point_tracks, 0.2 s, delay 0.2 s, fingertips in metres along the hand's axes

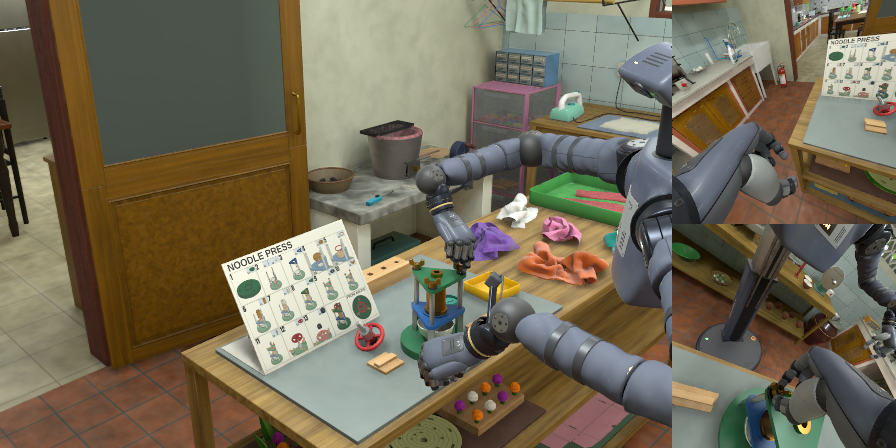R 302 102 1746, 3 92 38, 51 31 -80, 3, tips 15 33 124, 16 59 125, 7 45 63, -10 43 57, -22 41 51. L 191 274 1300, 7 68 73, 100 0 -10, 15, tips 15 -26 124, 15 -68 125, 7 -43 74, -10 -40 66, -22 -39 59. Base. Camera 978, -3 -93 -37
0: (461.1, 219.2, 1.700)
1: (456.3, 263.2, 1.755)
2: (462.5, 266.7, 1.736)
3 thumb: (0.015, 0.033, 0.124)
4 index: (0.016, 0.059, 0.125)
5 middle: (0.007, 0.045, 0.063)
6 ring: (-0.010, 0.043, 0.057)
7 little: (-0.022, 0.041, 0.051)
10: (443.1, 336.9, 1.213)
11: (450.2, 374.6, 1.299)
12: (430.7, 374.2, 1.302)
13 thumb: (0.015, -0.026, 0.124)
14 index: (0.015, -0.068, 0.125)
15 middle: (0.007, -0.043, 0.074)
16 ring: (-0.010, -0.040, 0.066)
17 little: (-0.022, -0.039, 0.059)
base: (0.000, 0.000, 0.000)

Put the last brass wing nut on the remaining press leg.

0: (461.4, 218.7, 1.703)
1: (460.4, 262.9, 1.756)
2: (458.8, 266.2, 1.739)
3 thumb: (0.017, 0.044, 0.121)
4 index: (0.018, 0.048, 0.121)
6 ring: (-0.010, 0.044, 0.056)
10: (443.8, 336.0, 1.214)
11: (450.9, 373.9, 1.299)
12: (431.3, 373.5, 1.303)
15 middle: (0.007, -0.044, 0.074)
17 little: (-0.021, -0.039, 0.059)
